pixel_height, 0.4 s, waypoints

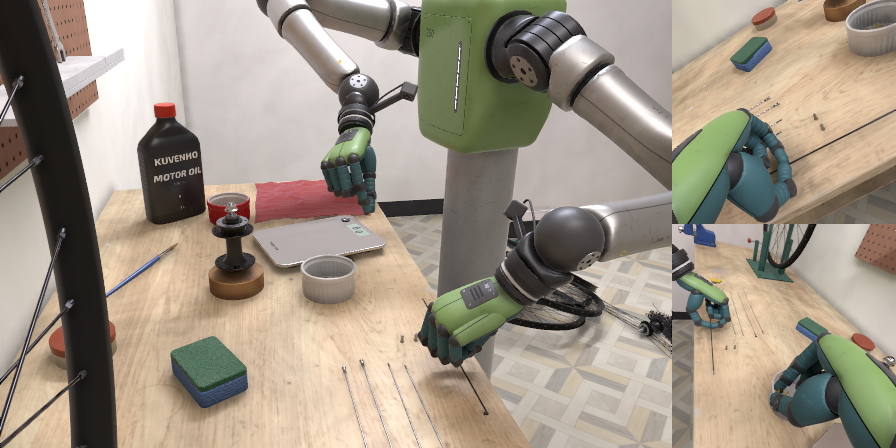R 50 338 893, 24 91 -34, -48 -19 -86, 0, tips 15 37 124, 16 53 125, 7 44 72, -10 41 64, -21 40 58. L 149 454 641, -3 98 20, 99 1 12, 0, tips 18 -39 106, 19 -51 108, 7 -44 68, -10 -42 60, -22 -40 54. Camera 469, 0 38 92, 100 0 0

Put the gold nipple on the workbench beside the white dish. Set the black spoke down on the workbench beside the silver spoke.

R386232091521463525501t500501499i500498500m500500500r500500500l500500500 L448365000499500500500t501498499i500502499m500500500r500500500l500500500
